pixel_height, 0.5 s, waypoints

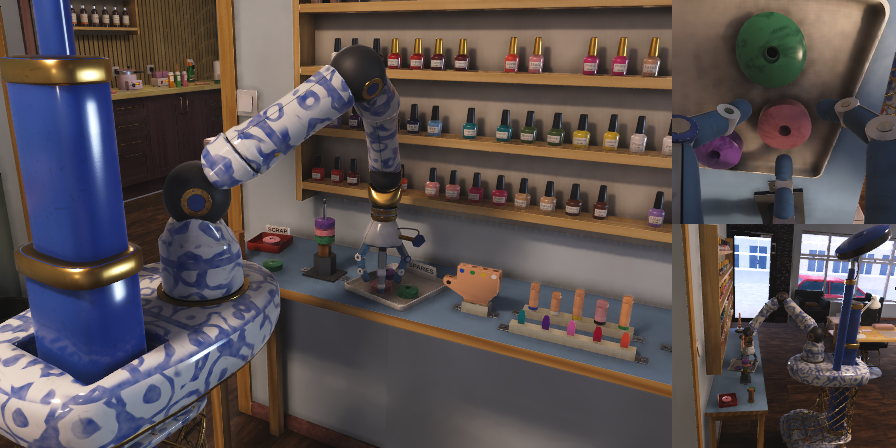R 107 535 1240, -1 100 -1, -91 -1 -41, 65, tips 0 -40 147, 35 20 147, -35 20 147. Base. Camera 563, 0 31 95, 100 0 0

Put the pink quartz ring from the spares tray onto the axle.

R380281023500500500483t500510500i491495500m509495500 B500500500
